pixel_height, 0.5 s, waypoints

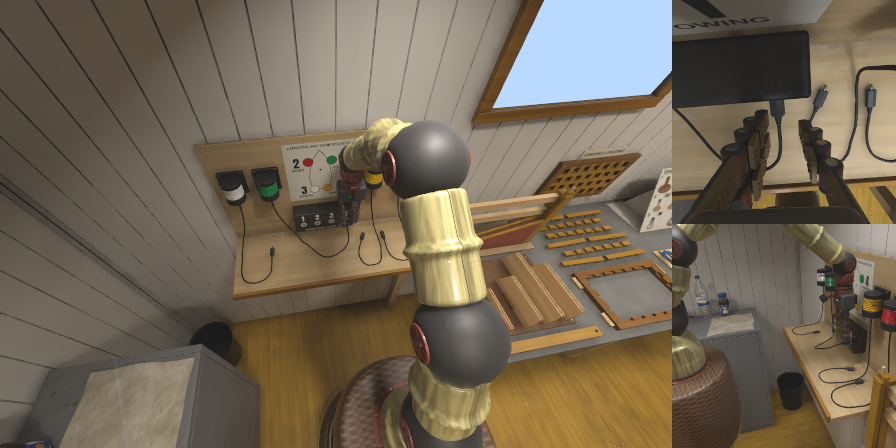R 50 737 626, 0 100 3, 99 0 13, 31. Camera 876, 0 77 63, 100 0 0

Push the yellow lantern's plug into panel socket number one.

R362221141505537499500
